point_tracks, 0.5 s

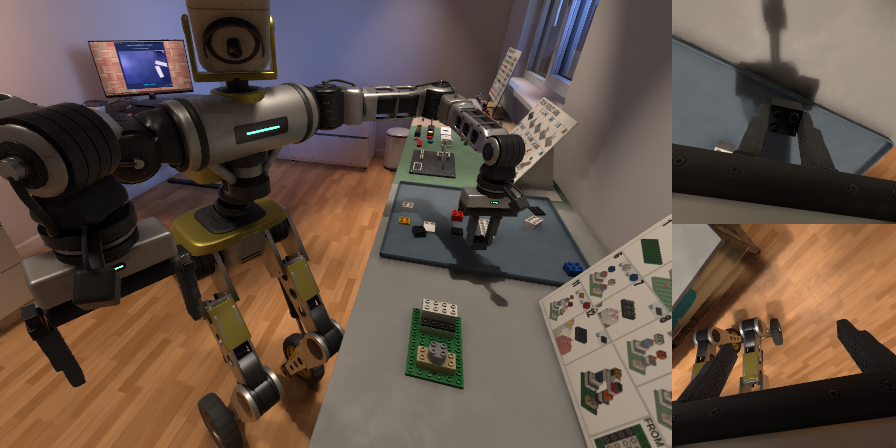R -213 122 366, -1 86 51, -70 36 -61, 110. L 326 35 770, -1 86 52, -100 -3 3, 31. Base. Camera 520, 1 -86 -51
0: (99.8, 244.3, 0.305)
1: (195.9, 305.1, 0.406)
2: (67.3, 373.6, 0.326)
10: (491.1, 190.6, 0.708)
11: (466.9, 237.9, 0.771)
12: (489.3, 238.5, 0.769)
base: (0.000, 0.000, 0.000)

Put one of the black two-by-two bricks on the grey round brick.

0: (99.9, 244.5, 0.305)
1: (195.9, 305.2, 0.406)
2: (67.4, 373.7, 0.327)
10: (479.7, 214.8, 0.610)
11: (455.8, 266.5, 0.674)
12: (476.4, 268.3, 0.669)
